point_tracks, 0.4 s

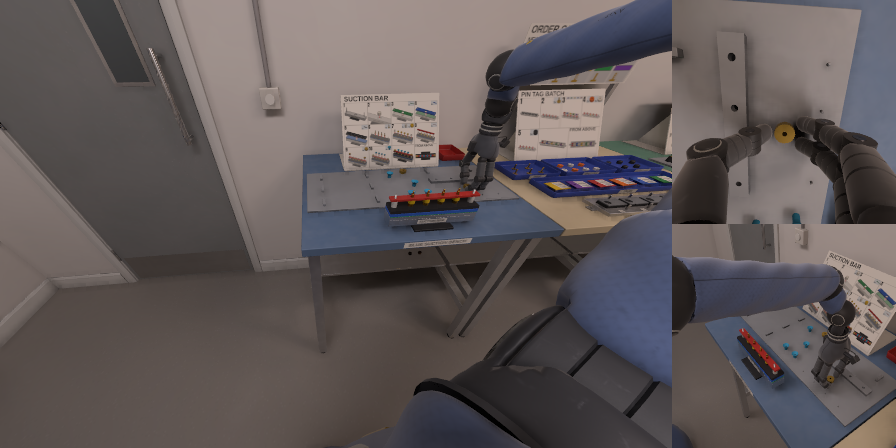R 485 -149 828, 1 78 63, 10 62 -78, 30, tips 0 -27 177, 15 26 178, -15 26 178. Base. Camera 428, 0 -78 -63
0: (480.8, 149.9, 0.752)
1: (464.1, 178.9, 0.847)
2: (471.8, 185.6, 0.808)
3: (0.000, -0.027, 0.177)
4: (0.015, 0.026, 0.178)
5: (-0.015, 0.026, 0.178)
base: (0.000, 0.000, 0.000)

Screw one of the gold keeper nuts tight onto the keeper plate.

0: (480.5, 150.1, 0.753)
1: (464.4, 179.5, 0.845)
2: (470.9, 185.2, 0.812)
3: (0.000, -0.023, 0.177)
4: (0.015, 0.021, 0.178)
5: (-0.015, 0.021, 0.178)
